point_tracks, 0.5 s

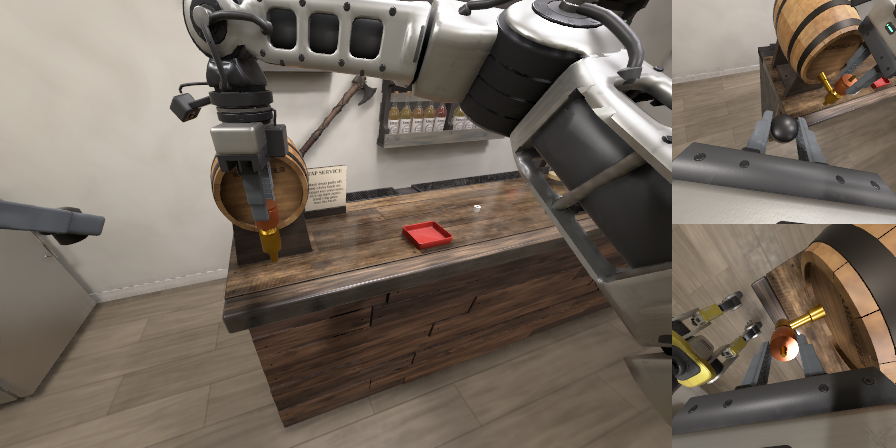R -110 -29 344, 0 84 55, -3 -55 84, 36. L -274 -2 231, 17 15 97, 97 13 -19, 32. Base. Head -17 33. Camera 350, 0 -84 -54
0: (246.1, 119.0, 0.279)
1: (258.5, 213.5, 0.321)
2: (267.3, 196.0, 0.368)
10: (-241.2, 183.4, 0.114)
11: (88.9, 224.1, 0.226)
12: (50.8, 217.6, 0.236)
base: (0.000, 0.000, 0.000)
head: (-0.291, 0.575)

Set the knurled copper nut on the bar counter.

0: (236.7, 68.1, 0.250)
1: (255.3, 174.4, 0.307)
2: (259.1, 169.3, 0.324)
10: (-243.1, 183.1, 0.114)
11: (84.9, 223.4, 0.227)
12: (53.8, 218.1, 0.235)
